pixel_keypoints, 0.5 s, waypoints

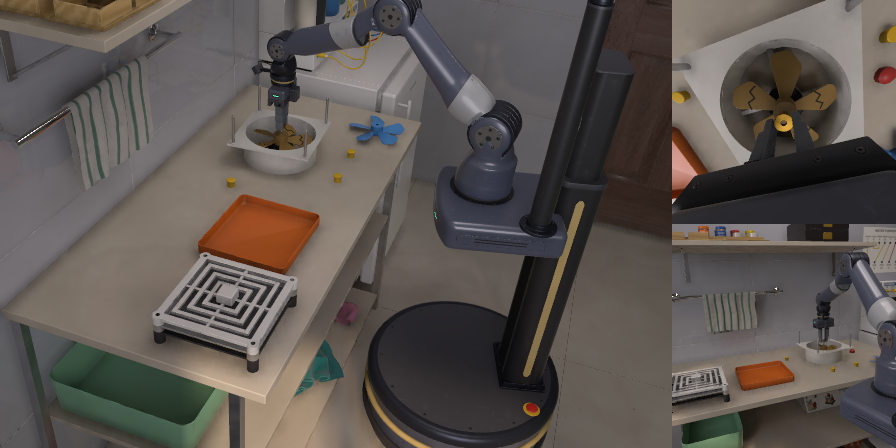R -151 -281 2052, -7 81 58, 27 -54 80, 25. Base. Camera 1087, 7 -81 -58

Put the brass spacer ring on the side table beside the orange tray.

R444301448441365454445360445 B500500500
